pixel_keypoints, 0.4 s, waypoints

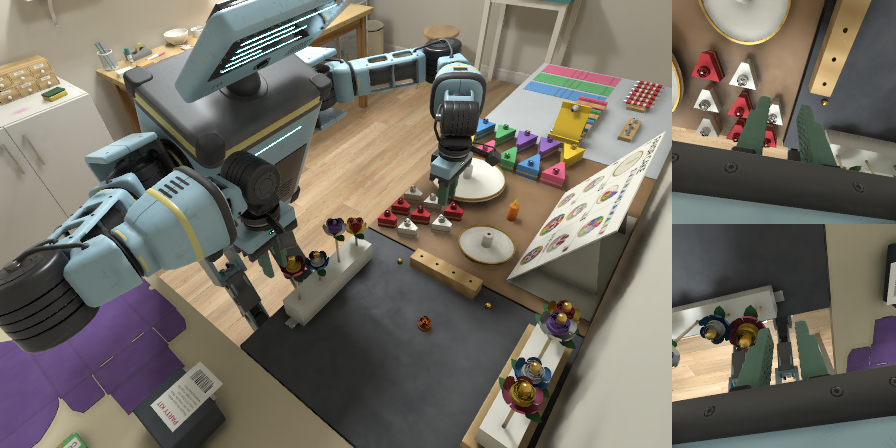R -117 79 766, 8 73 68, -64 56 -52, 24. L 266 -67 964, 7 72 69, -64 57 -52, 28. Base. Camera 819, -7 -73 -68

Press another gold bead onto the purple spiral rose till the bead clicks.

R400553388425609402407634398 L635460479622527480632509481 B500500500
